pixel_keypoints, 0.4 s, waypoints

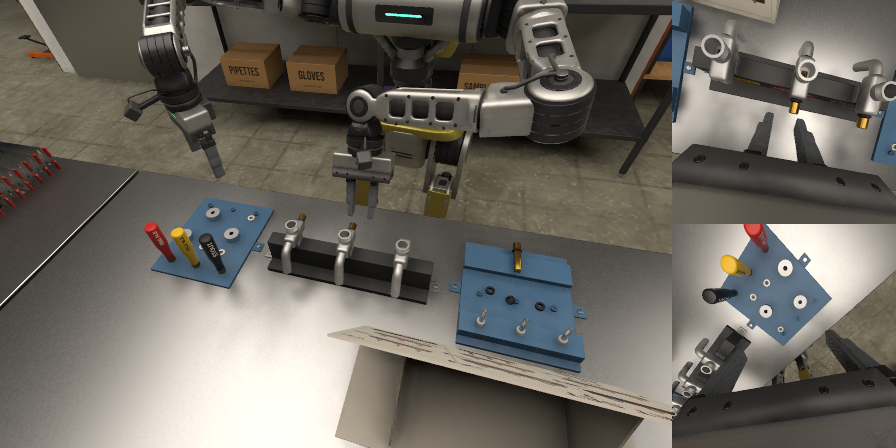R -267 -136 760, 8 68 73, -61 -54 57, 110. L 51 -27 748, -2 88 47, -95 -16 26, 30. Base. Camera 1498, -8 -68 -73

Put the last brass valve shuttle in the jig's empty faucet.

R348320500384421500358380500 L580382505586472487610465467 B500500500
